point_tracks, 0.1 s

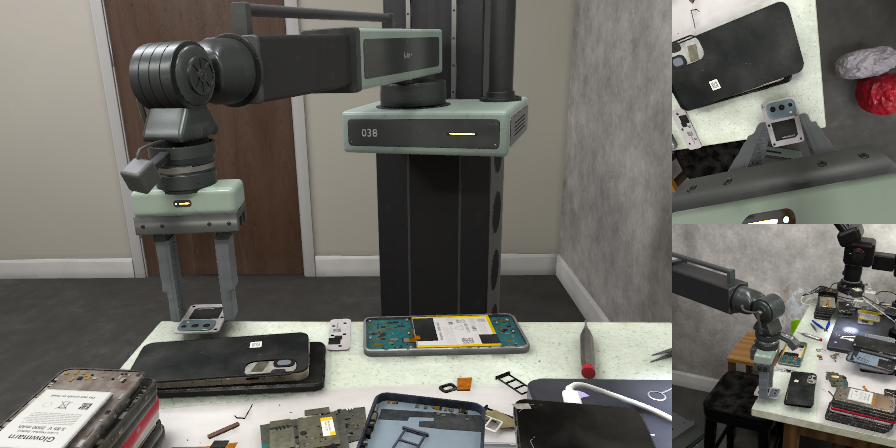R -151 95 654, 6 96 29, -100 4 6, 49. Camera 303, -5 -95 -29
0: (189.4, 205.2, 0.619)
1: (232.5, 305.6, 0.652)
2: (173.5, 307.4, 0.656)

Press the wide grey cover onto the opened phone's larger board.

0: (187.4, 189.9, 0.614)
1: (227.5, 291.9, 0.647)
2: (174.9, 293.6, 0.651)
